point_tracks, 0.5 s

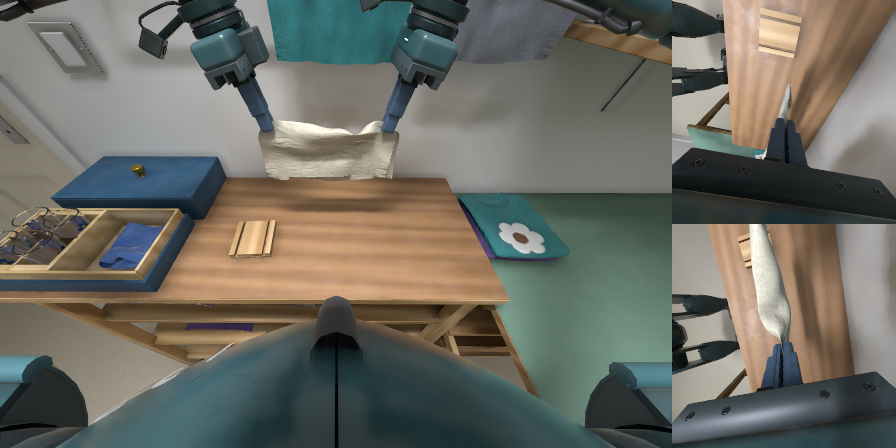R 89 -168 374, -25 65 71, -1 -74 67, 2. L -117 -170 374, 26 64 72, -1 -75 67, 2. Base. Head 0 48. Camera 426, 0 -67 -74
0: (427.5, 31.2, 0.288)
1: (389.4, 125.1, 0.366)
2: (387.1, 119.2, 0.381)
10: (219.7, 30.6, 0.288)
11: (266.5, 118.3, 0.382)
12: (263.8, 124.1, 0.367)
base: (0.000, 0.000, 0.000)
head: (0.002, 0.838)

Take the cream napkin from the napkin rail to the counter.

0: (430.2, 72.5, 0.325)
1: (394.8, 149.4, 0.404)
2: (392.8, 143.9, 0.417)
10: (245.1, 71.7, 0.326)
11: (281.9, 142.6, 0.419)
12: (280.2, 148.2, 0.405)
